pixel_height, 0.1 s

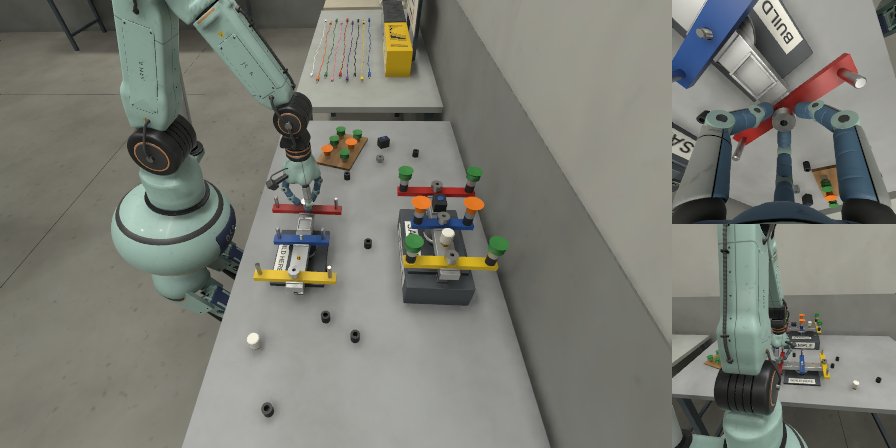R -101 621 670, 1 100 0, -28 1 96, 29, tips 0 -23 147, 20 11 146, -19 12 146. Base. Camera 723, -2 73 69, 100 3 0

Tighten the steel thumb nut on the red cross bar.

R305201102500443500501t500500500i500500500m500500500 B500500500
